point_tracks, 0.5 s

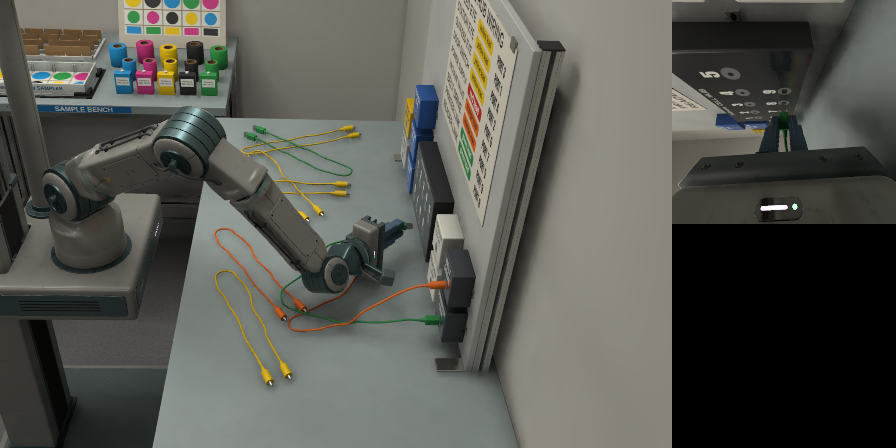R 125 10 1520, 65 -37 66, -3 86 51, 13. Base. Camera 968, 4 -81 -59
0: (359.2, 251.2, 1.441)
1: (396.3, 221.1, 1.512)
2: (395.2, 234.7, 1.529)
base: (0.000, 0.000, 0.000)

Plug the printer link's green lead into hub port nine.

0: (366.6, 259.8, 1.438)
1: (403.6, 229.1, 1.507)
2: (402.7, 236.9, 1.519)
